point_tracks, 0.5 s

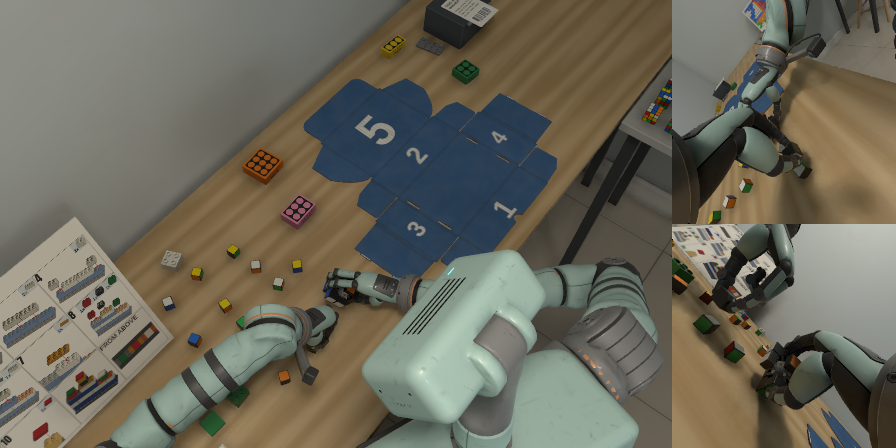R 20 128 1280, -55 24 80, -75 -56 -35, 49, tips 10 15 103, 20 77 105, 7 78 105. L -24 200 1210, 1 54 84, -64 65 -41, 7, tips 13 -25 104, 13 -51 105, 6 -38 53. Base. Camera 1185, -1 -54 -84
0: (385.3, 281.4, 1.184)
1: (359.7, 302.2, 1.292)
2: (331.7, 282.3, 1.268)
3: (0.010, 0.015, 0.103)
4: (0.020, 0.077, 0.105)
5: (0.007, 0.078, 0.105)
10: (319.4, 307.3, 1.109)
11: (316.4, 343.0, 1.205)
12: (326.4, 331.9, 1.216)
13: (0.013, -0.025, 0.104)
14: (0.013, -0.051, 0.105)
15: (0.006, -0.038, 0.053)
base: (0.000, 0.000, 0.000)

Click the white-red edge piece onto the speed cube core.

0: (384.0, 283.6, 1.195)
1: (356.6, 302.6, 1.301)
2: (334.7, 287.2, 1.283)
3: (0.018, 0.057, 0.085)
4: (0.018, 0.044, 0.099)
5: (0.005, 0.044, 0.096)
10: (319.4, 306.7, 1.110)
11: (317.7, 341.0, 1.206)
12: (325.1, 332.8, 1.215)
13: (0.014, -0.037, 0.101)
14: (0.015, -0.039, 0.101)
